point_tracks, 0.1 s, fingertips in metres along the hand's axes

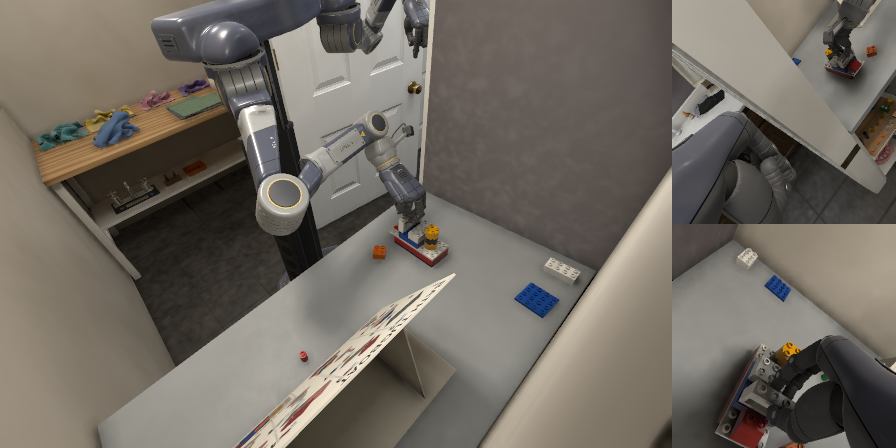R 188 -24 812, 14 74 66, 60 46 -65, 10, tips 16 34 124, 24 59 126, 6 59 125, -10 43 56, -22 42 50. L 239 -511 953, 13 73 67, -32 -61 72, 0, tips 21 -44 80, 17 -48 125, 6 -43 75, -10 -41 66, -23 -38 59. Base. Camera 651, -13 -73 -67
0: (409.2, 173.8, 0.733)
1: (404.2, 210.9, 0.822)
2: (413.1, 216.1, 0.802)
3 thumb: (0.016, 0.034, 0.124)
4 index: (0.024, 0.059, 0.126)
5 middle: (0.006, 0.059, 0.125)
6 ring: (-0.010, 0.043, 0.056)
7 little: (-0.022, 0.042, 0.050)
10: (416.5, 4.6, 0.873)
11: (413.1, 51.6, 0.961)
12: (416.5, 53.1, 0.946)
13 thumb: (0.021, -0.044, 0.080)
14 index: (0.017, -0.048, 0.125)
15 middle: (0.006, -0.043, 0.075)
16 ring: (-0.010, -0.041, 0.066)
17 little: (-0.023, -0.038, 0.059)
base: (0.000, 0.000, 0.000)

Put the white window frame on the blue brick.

0: (409.2, 176.3, 0.737)
1: (405.6, 213.5, 0.823)
2: (411.6, 217.0, 0.810)
3 thumb: (0.019, 0.059, 0.114)
4 index: (0.021, 0.043, 0.120)
5 middle: (0.005, 0.048, 0.120)
6 ring: (-0.010, 0.043, 0.055)
7 little: (-0.021, 0.041, 0.051)
10: (416.4, 4.6, 0.873)
11: (413.1, 51.6, 0.961)
12: (416.5, 53.1, 0.946)
13 thumb: (0.022, -0.045, 0.081)
16 ring: (-0.010, -0.040, 0.066)
